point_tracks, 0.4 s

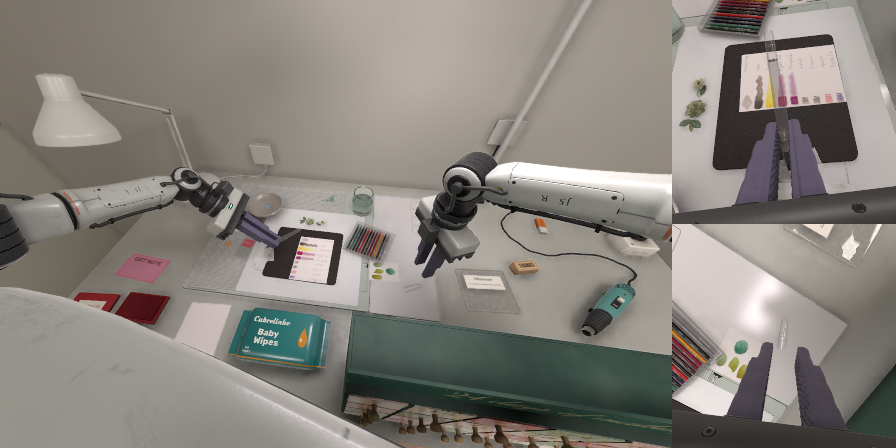R 206 98 570, 0 66 75, 27 72 -64, 25. L -175 48 692, 67 54 52, -9 75 -66, 11. Base. Head 21 49. Camera 612, 0 -66 -75
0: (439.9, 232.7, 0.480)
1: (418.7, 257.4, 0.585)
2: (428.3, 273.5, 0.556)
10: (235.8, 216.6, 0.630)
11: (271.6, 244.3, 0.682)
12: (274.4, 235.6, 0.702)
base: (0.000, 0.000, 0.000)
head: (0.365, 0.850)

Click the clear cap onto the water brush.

0: (433.6, 244.5, 0.511)
1: (414.4, 266.2, 0.615)
2: (423.5, 281.6, 0.586)
10: (239.9, 221.3, 0.634)
11: (275.4, 247.9, 0.688)
12: (277.7, 240.3, 0.706)
head: (0.364, 0.850)
